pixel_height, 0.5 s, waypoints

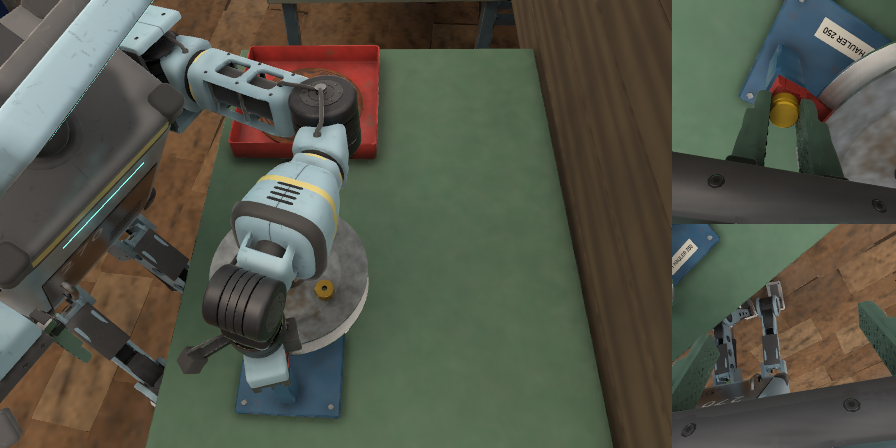R -329 527 143, 0 100 0, -49 0 -87, 110. L -127 732 246, 0 100 0, -21 0 98, 21. Base. Camera 882, -5 84 55, 100 6 0

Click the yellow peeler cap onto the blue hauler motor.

R034403355 L273363162500500500515 B500500500
